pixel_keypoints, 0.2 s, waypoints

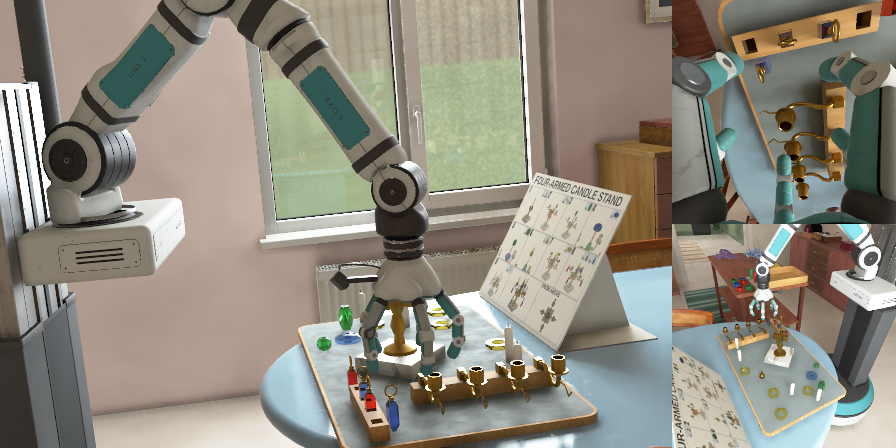R 112 192 1266, 8 98 19, 83 -17 53, 112, tips 0 -68 147, 59 -19 147, 37 50 147, -36 50 147, -60 -20 147. Base. Camera 543, -9 -98 -17

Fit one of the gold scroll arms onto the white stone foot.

R580575501550699517618678488t500509500i489504500m493491500r507491500l511504500 B500500500
